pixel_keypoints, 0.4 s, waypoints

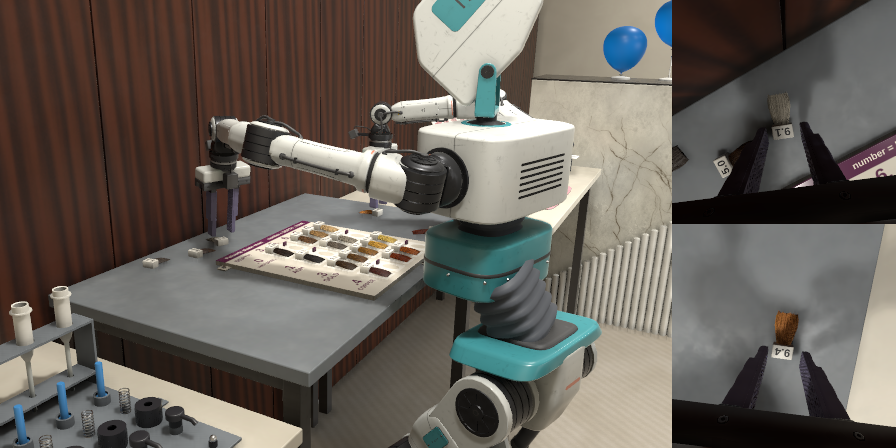R 125 -66 1912, -1 96 29, 54 -23 81, 43. L -289 12 1640, -9 92 39, 77 -18 62, 43. Base. Camera 524, 1 -96 -29

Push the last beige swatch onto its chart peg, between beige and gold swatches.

R542405500 L387454504396516504374523504
